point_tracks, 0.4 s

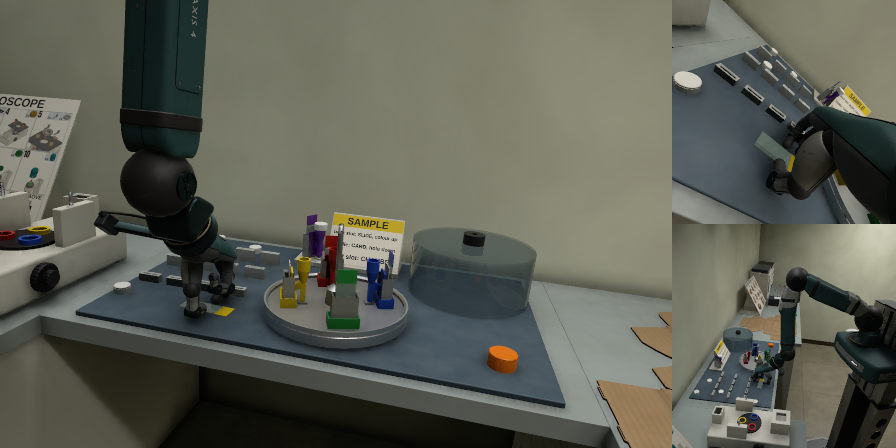R -178 123 685, -6 96 28, 35 -24 91, 11, tips 17 28 107, 18 63 108, 7 44 65. Base. Camera 313, 7 -96 -26
0: (208.7, 229.1, 0.652)
1: (203.1, 314.4, 0.671)
2: (215.9, 305.6, 0.699)
3: (0.017, 0.028, 0.107)
4: (0.018, 0.063, 0.108)
5: (0.007, 0.044, 0.065)
base: (0.000, 0.000, 0.000)

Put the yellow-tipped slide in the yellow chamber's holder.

0: (208.8, 225.9, 0.651)
1: (205.6, 309.7, 0.675)
2: (213.8, 304.1, 0.693)
3: (0.018, 0.030, 0.105)
4: (0.019, 0.058, 0.106)
